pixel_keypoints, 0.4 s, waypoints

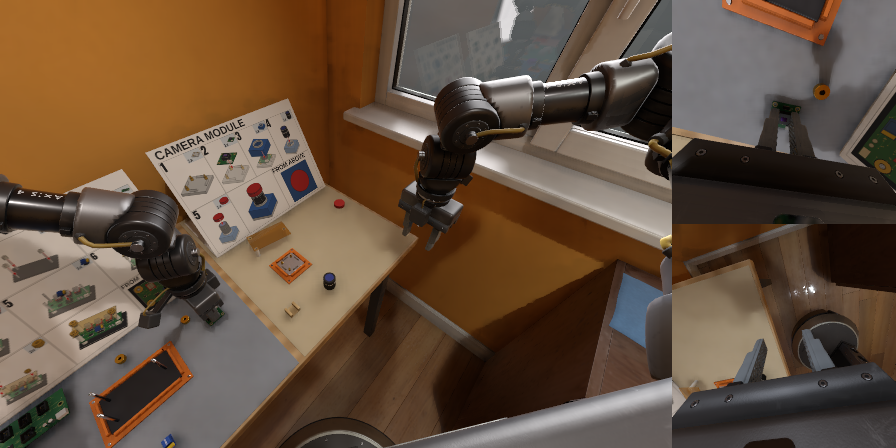R 186 30 601, 0 69 73, 71 51 -48, 50. L -284 201 603, 0 69 72, -78 -45 43, 15. Base. Camera 591, 0 -69 -73

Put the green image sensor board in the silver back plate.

R595458500 L350579468368618471375628475 B500500500
